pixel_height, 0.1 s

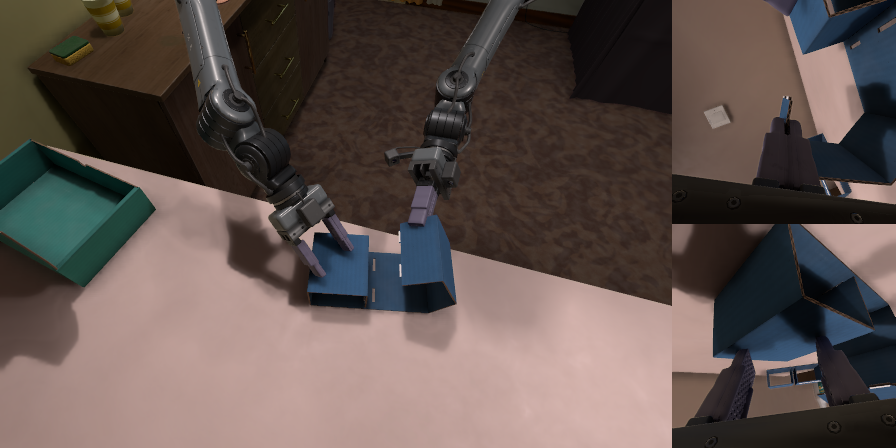R -10 554 283, 52 69 -51, 70 0 72, 60. L 140 508 328, -33 15 -93, 49 87 -4, 3. Base. Camera 641, 0 84 54, 100 0 0

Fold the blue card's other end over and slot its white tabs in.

R330256074502500502500 L402223117505510471503 B500500500
